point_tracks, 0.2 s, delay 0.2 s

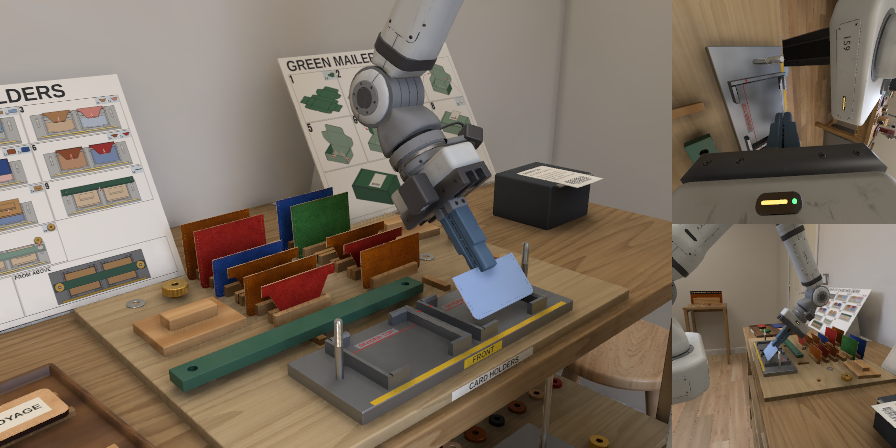R 160 41 740, 45 86 -24, 46 -45 -76, 0. Base. Camera 1191, -2 -94 -33
0: (427.5, 168.4, 0.769)
1: (474.1, 263.9, 0.748)
2: (485.7, 256.3, 0.733)
base: (0.000, 0.000, 0.000)

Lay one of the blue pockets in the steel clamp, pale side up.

0: (430.4, 182.0, 0.770)
1: (477.1, 277.7, 0.749)
2: (488.7, 270.4, 0.734)
